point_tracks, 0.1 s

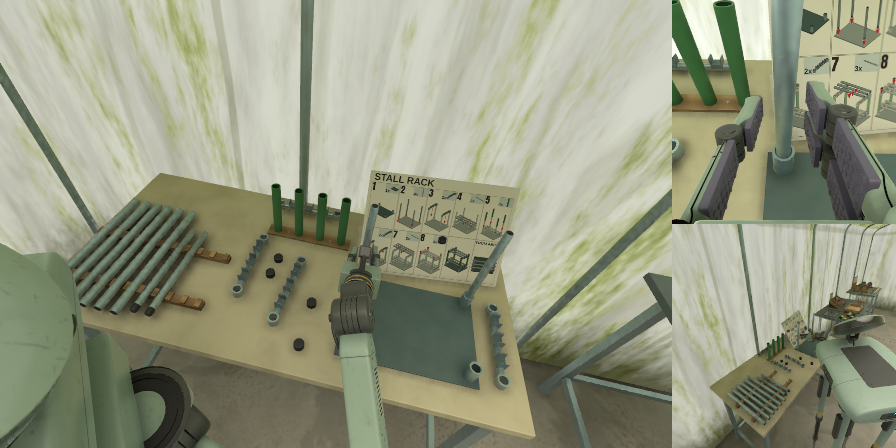R 71 77 816, 16 -36 92, 98 19 -10, 35. Base. Camera 781, 9 -71 -70
0: (358.8, 278.6, 0.706)
1: (352.5, 251.6, 0.818)
2: (374.0, 255.9, 0.813)
base: (0.000, 0.000, 0.000)

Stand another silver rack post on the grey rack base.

0: (350.7, 282.7, 0.671)
1: (345.5, 257.1, 0.786)
2: (365.5, 261.0, 0.782)
